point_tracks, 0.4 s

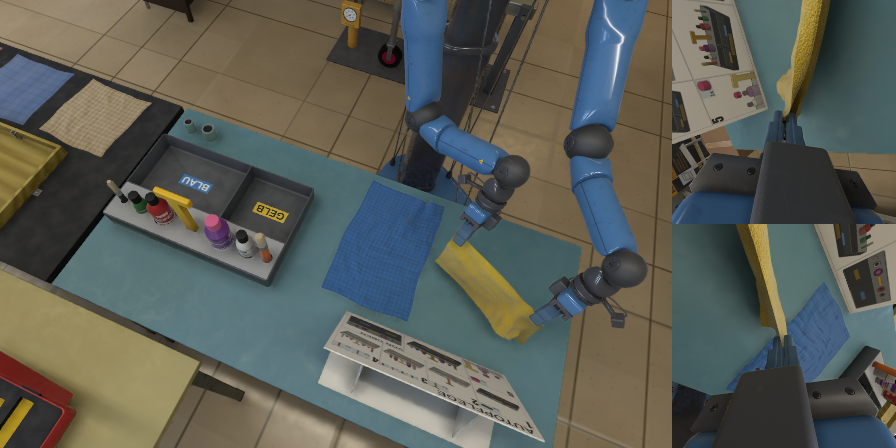R 323 40 1050, -32 71 63, -69 28 -66, 3. L 480 222 961, -42 59 69, 69 -28 67, 7. Base. Camera 1911, 2 -45 -89
0: (485.3, 204.5, 0.974)
1: (461.7, 237.2, 1.057)
2: (457.4, 239.9, 1.042)
10: (579.7, 292.4, 0.878)
11: (539.4, 314.1, 0.970)
12: (535.4, 319.0, 0.952)
base: (0.000, 0.000, 0.000)

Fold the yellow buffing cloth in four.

0: (492.5, 203.7, 1.029)
1: (469.4, 234.5, 1.113)
2: (465.7, 236.7, 1.100)
10: (580.4, 287.2, 0.933)
11: (542.5, 307.9, 1.025)
12: (538.6, 312.2, 1.008)
